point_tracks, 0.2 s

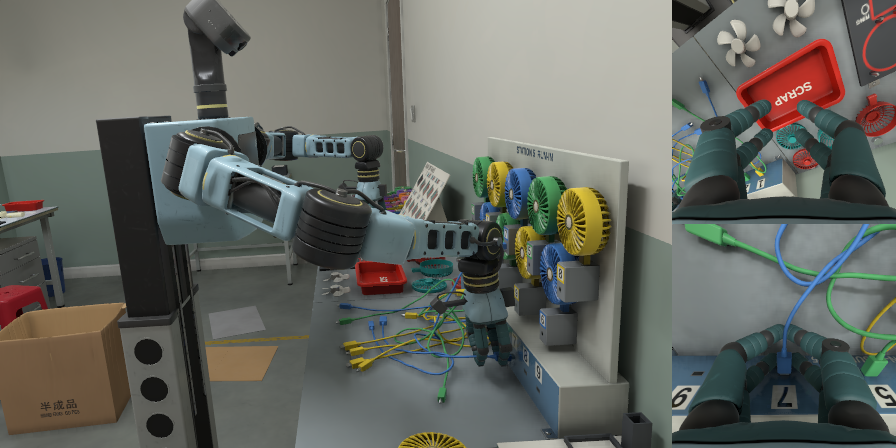R 276 238 923, 17 96 22, -2 -22 97, 0, tips 19 -5 129, 19 6 130, -19 14 131, -19 -13 131. L 98 12 1419, 7 97 22, 48 -22 85, 26, tips 18 21 131, 19 -21 131, -19 -21 131, -19 21 131. Base. Camera 1288, -7 -97 -22
0: (481.6, 293.4, 0.896)
1: (490.3, 358.2, 0.913)
2: (486.9, 352.9, 0.933)
3: (0.019, -0.005, 0.129)
4: (0.019, 0.006, 0.130)
5: (-0.019, 0.014, 0.131)
6: (-0.019, -0.013, 0.131)
10: (368.1, 184.4, 1.393)
11: (374.1, 225.6, 1.438)
12: (367.0, 229.4, 1.399)
13: (0.018, 0.021, 0.131)
14: (0.019, -0.021, 0.131)
15: (-0.019, -0.021, 0.131)
16: (-0.019, 0.021, 0.131)
base: (0.000, 0.000, 0.000)

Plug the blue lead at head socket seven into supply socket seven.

0: (484.6, 293.3, 0.897)
1: (493.4, 358.1, 0.914)
2: (489.9, 352.7, 0.933)
3: (0.019, 0.015, 0.117)
4: (0.019, -0.026, 0.107)
5: (-0.019, -0.022, 0.109)
6: (-0.019, 0.022, 0.109)
10: (368.4, 184.5, 1.393)
11: (374.3, 225.7, 1.438)
12: (367.2, 229.5, 1.400)
